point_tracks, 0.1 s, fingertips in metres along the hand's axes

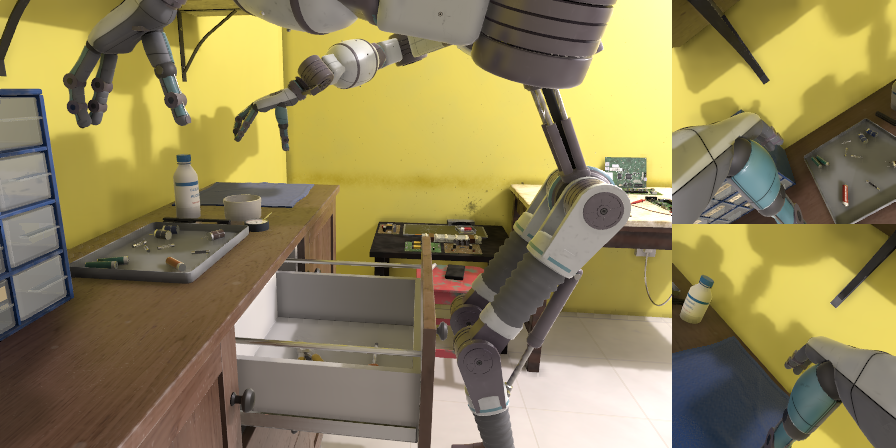R -220 -249 1500, -24 92 32, -96 -18 -21, 119, tips 21 -14 152, 30 130 154, 6 130 154. L -293 -160 730, 1 97 26, 99 3 -16, 119, tips 21 14 152, 30 -130 154, 6 -130 154. Camera 520, -1 -97 -26
0: (269.1, 99.6, 1.462)
1: (284.1, 144.4, 1.515)
2: (238.0, 134.7, 1.486)
3 thumb: (0.021, -0.014, 0.152)
4 index: (0.030, 0.130, 0.154)
5 middle: (0.006, 0.130, 0.154)
10: (124.3, 24.7, 0.699)
11: (178.8, 112.7, 0.719)
12: (90.5, 112.8, 0.741)
13 thumb: (0.021, 0.014, 0.152)
14 index: (0.030, -0.130, 0.154)
15 middle: (0.006, -0.130, 0.154)

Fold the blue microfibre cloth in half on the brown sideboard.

0: (272.7, 105.5, 1.488)
1: (292.2, 148.6, 1.524)
2: (246.5, 143.0, 1.521)
5 middle: (0.006, 0.130, 0.155)
10: (124.3, 24.2, 0.699)
11: (178.7, 112.4, 0.719)
12: (90.4, 112.4, 0.741)
